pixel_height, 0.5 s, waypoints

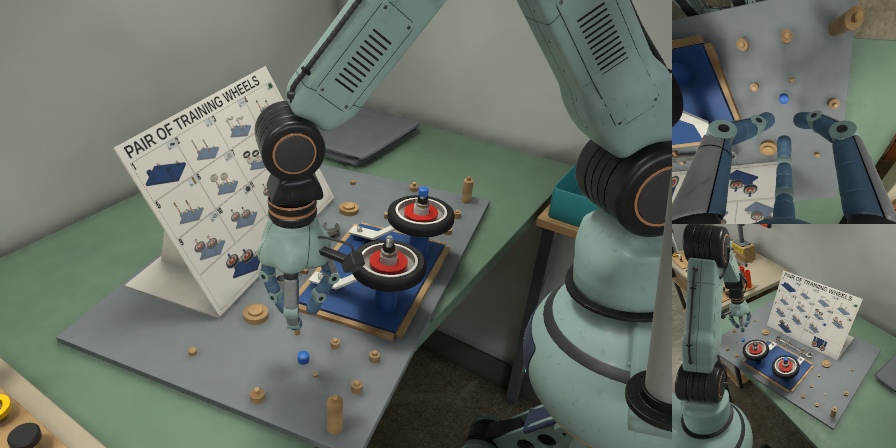R -50 538 639, 1 100 0, -90 1 -44, 26, tips 0 -21 147, 18 11 147, -18 11 147. Base. Camera 644, 0 53 85, 100 0 0

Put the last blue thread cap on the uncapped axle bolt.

R303352028500500501501t500501500i500500500m501500500 B500500500
